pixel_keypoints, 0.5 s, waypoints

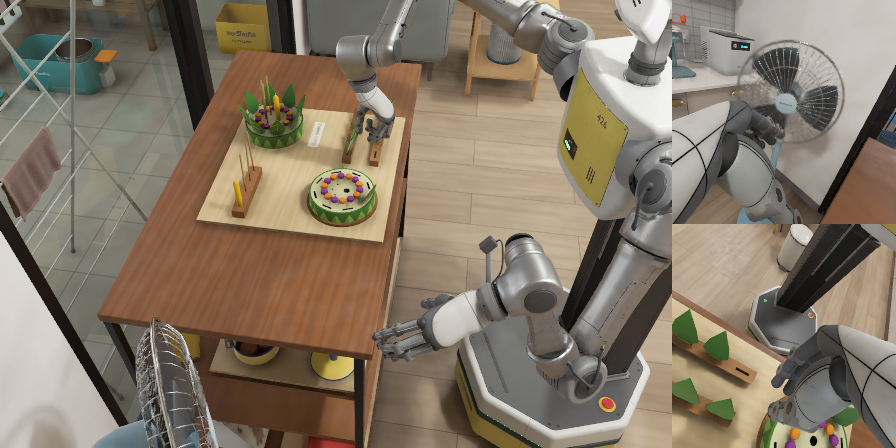R 76 -231 1606, -34 57 75, 90 42 9, 16, tips 16 35 135, 26 66 136, 7 66 135, -10 43 72. L 118 167 1113, -56 15 81, 68 -49 55, 104, tips 9 10 133, 25 -112 135, 6 -113 135, -11 -113 131. Camera 1155, -3 -69 -73

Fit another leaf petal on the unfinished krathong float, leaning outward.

R543305536517349532531359534i500500500m500500500r500500500 L615637500588611500544671500
